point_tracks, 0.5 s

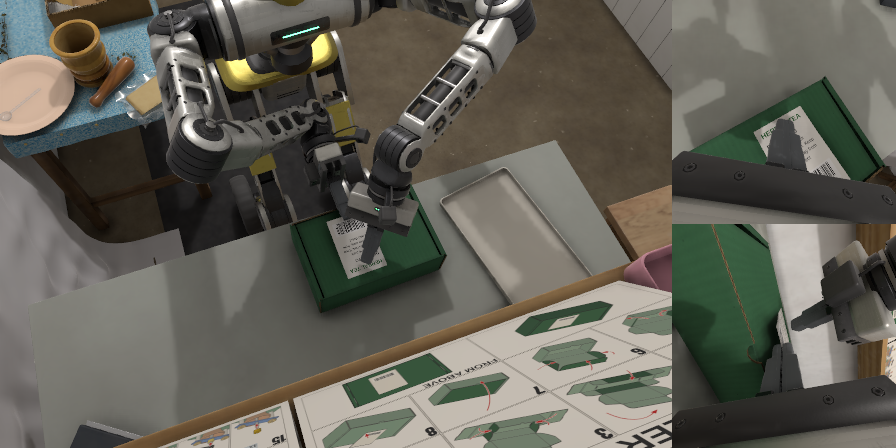R 20 -19 1038, 35 90 -25, 7 -29 -95, 0. L 57 55 987, -21 84 51, -93 -33 15, 0. Base. Camera 1821, 1 -43 -90
0: (323.3, 156.7, 1.068)
1: (345.1, 214.5, 1.047)
2: (346.0, 211.1, 1.028)
10: (384.3, 196.0, 0.926)
11: (361.7, 252.4, 0.988)
12: (372.3, 256.1, 0.985)
base: (0.000, 0.000, 0.000)

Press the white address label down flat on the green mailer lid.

0: (323.1, 155.2, 1.064)
1: (344.6, 214.1, 1.049)
2: (346.1, 209.0, 1.020)
10: (381.2, 202.8, 0.946)
11: (359.3, 257.7, 1.008)
12: (369.7, 261.4, 1.005)
